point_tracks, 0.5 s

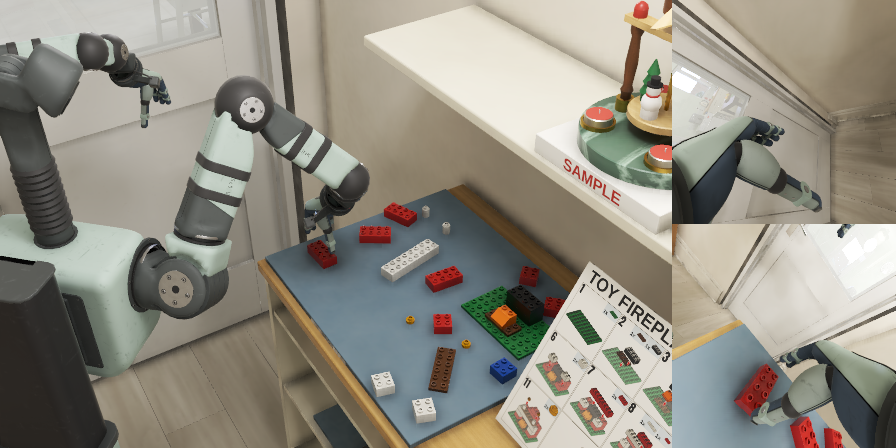R -30 26 1618, 5 80 60, -52 -49 70, 70, tips 13 -2 105, 19 80 107, 5 82 106, -8 34 55. L -374 -233 1706, 5 79 60, -28 59 -76, 81, tips 13 10 103, 18 -89 104, 3 -89 105, -11 -90 102. Base. Camera 1063, -5 -79 -61
0: (315.8, 185.6, 1.546)
1: (331.5, 248.0, 1.586)
2: (308.3, 224.9, 1.649)
3: (0.013, -0.002, 0.105)
4: (0.019, 0.080, 0.107)
5: (0.005, 0.082, 0.106)
6: (-0.008, 0.034, 0.055)
10: (143.2, 57.2, 1.634)
11: (143.2, 122.5, 1.668)
12: (164.9, 98.7, 1.744)
13: (0.013, 0.010, 0.103)
14: (0.018, -0.089, 0.104)
15: (0.003, -0.089, 0.105)
16: (-0.011, -0.090, 0.102)
base: (0.000, 0.000, 0.000)

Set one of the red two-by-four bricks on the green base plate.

0: (316.8, 199.7, 1.564)
1: (332.8, 261.4, 1.604)
2: (309.2, 237.1, 1.669)
3: (0.013, -0.004, 0.105)
4: (0.020, 0.085, 0.105)
6: (-0.008, 0.034, 0.056)
10: (143.4, 57.2, 1.634)
11: (143.3, 122.5, 1.669)
12: (165.0, 98.7, 1.745)
